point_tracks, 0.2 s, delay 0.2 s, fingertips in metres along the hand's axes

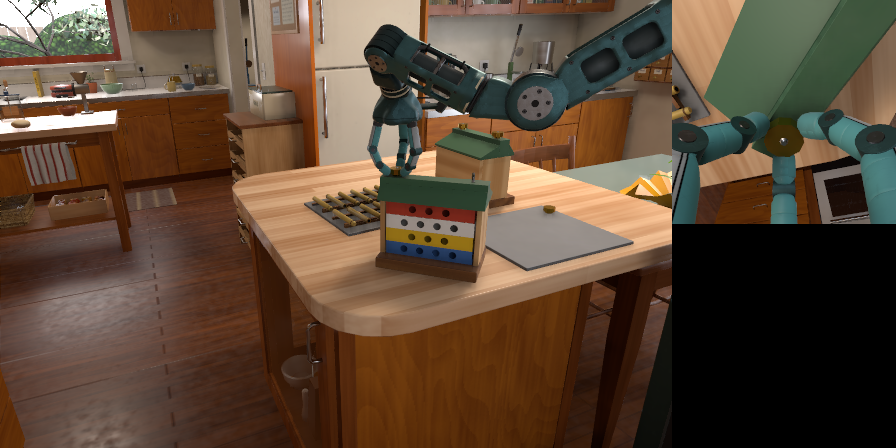R 126 -117 988, 4 93 37, -39 36 -85, 25, tips 0 -21 153, 18 10 152, -18 11 152. Base. Camera 1377, -3 -93 -37
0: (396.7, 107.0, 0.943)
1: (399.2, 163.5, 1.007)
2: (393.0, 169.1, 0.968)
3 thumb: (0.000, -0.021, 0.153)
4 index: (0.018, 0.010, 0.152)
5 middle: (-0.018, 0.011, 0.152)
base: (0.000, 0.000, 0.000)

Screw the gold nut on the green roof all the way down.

0: (396.8, 106.8, 0.943)
1: (390.1, 163.3, 1.010)
2: (402.5, 169.0, 0.965)
3 thumb: (0.000, -0.024, 0.151)
4 index: (0.020, 0.012, 0.151)
5 middle: (-0.021, 0.012, 0.151)
